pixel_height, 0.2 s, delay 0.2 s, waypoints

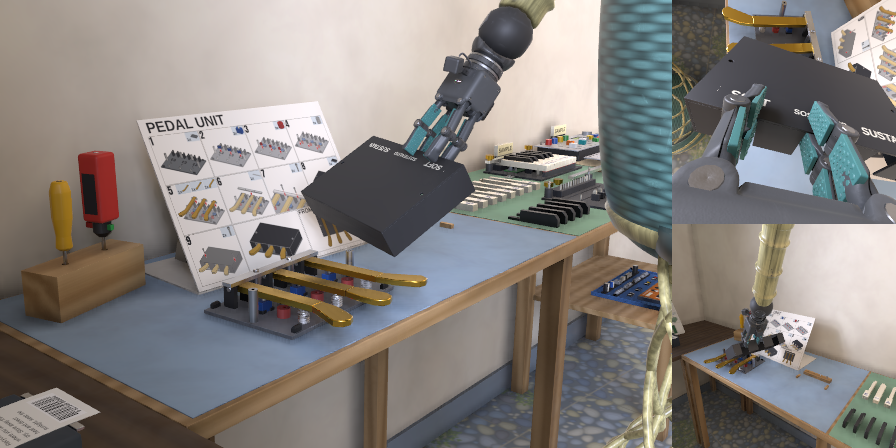R 151 212 1263, -54 79 -27, -49 -4 87, 47. Camera 432, 0 26 97, 100 0 0

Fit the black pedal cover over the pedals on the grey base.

R405153220498534514490
